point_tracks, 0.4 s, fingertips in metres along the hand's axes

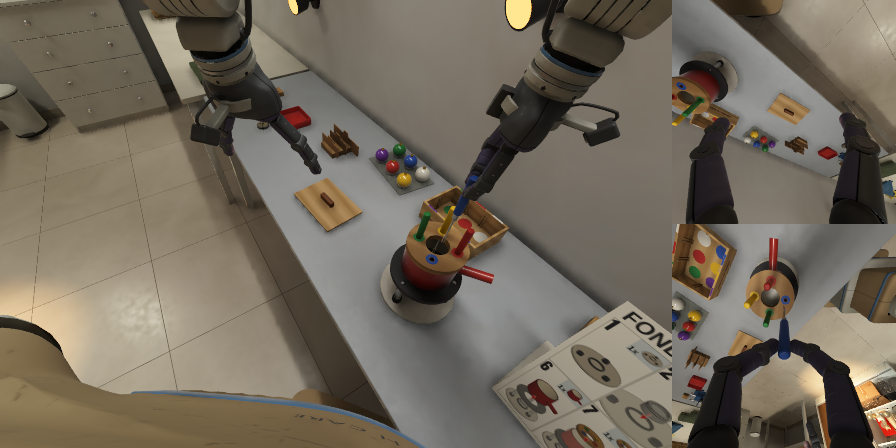R 197 -57 409, -15 57 81, -41 71 -58, 9, tips 0 -13 145, 0 13 146. L -102 -103 436, 8 43 90, -95 -24 20, 126, tips 0 74 146, 0 -74 147. Base. Camera 1464, 0 -63 -77
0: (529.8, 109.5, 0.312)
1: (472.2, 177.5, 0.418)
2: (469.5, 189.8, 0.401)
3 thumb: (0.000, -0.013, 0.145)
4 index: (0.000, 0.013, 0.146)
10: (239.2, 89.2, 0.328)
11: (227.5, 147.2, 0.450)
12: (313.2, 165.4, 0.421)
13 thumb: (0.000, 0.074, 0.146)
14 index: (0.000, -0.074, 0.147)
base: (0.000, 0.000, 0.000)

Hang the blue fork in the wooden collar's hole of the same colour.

0: (508.2, 140.9, 0.344)
1: (458.6, 198.5, 0.447)
2: (457.2, 207.2, 0.435)
3 thumb: (0.000, -0.001, 0.140)
4 index: (0.000, -0.006, 0.138)
10: (239.8, 89.1, 0.328)
11: (228.0, 147.2, 0.450)
12: (313.8, 165.4, 0.421)
13 thumb: (0.000, 0.075, 0.146)
